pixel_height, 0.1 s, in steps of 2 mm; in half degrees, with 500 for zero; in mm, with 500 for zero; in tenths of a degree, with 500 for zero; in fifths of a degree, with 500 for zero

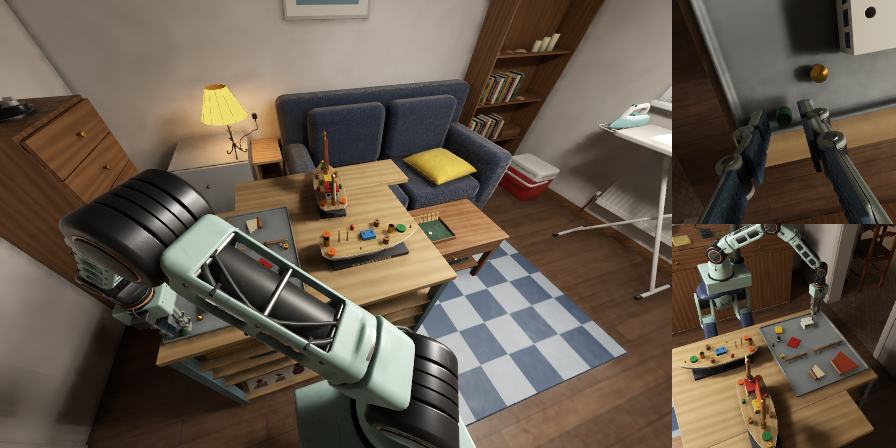R -447 668 255, -1 100 2, 96 1 29, 31. Base. Head -16 45. Camera 1533, 0 71 71, 100 0 0

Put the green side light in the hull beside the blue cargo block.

R179328425500500500500 B500500500
